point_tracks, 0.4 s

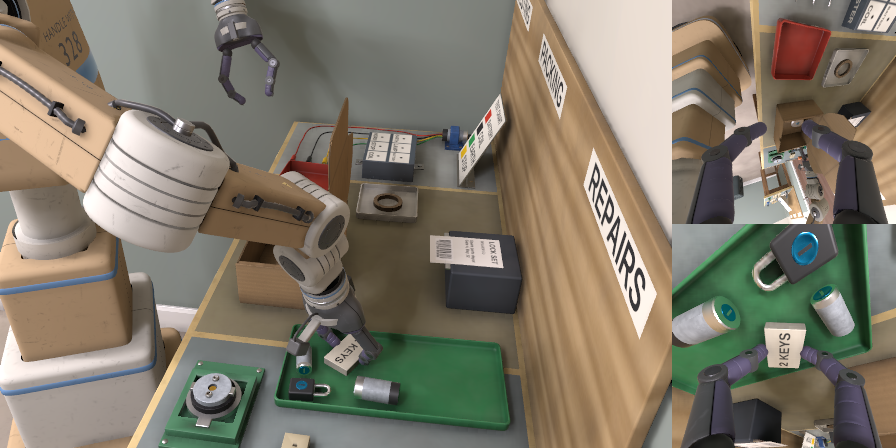R 19 180 894, 20 64 74, -79 -34 51, 36, tips 0 -27 146, 0 26 146. L -159 -255 1206, 26 96 9, 96 -25 -15, 40, tips 0 29 146, 0 -28 146. Base. Camera 1463, 1 -83 -55
0: (330.6, 302.1, 0.805)
1: (363.7, 356.4, 0.879)
2: (332.5, 339.0, 0.908)
3: (0.000, -0.027, 0.146)
4: (0.000, 0.026, 0.146)
10: (236.3, 31.6, 1.195)
11: (268.0, 88.1, 1.201)
12: (238.9, 96.8, 1.211)
13: (0.000, 0.029, 0.146)
14: (0.000, -0.028, 0.146)
base: (0.000, 0.000, 0.000)

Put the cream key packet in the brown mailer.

0: (332.2, 280.1, 0.783)
1: (361.3, 334.6, 0.863)
2: (337.5, 321.9, 0.884)
3: (0.000, -0.016, 0.143)
4: (0.000, 0.013, 0.142)
10: (236.3, 31.6, 1.195)
11: (268.0, 88.1, 1.202)
12: (239.0, 96.8, 1.211)
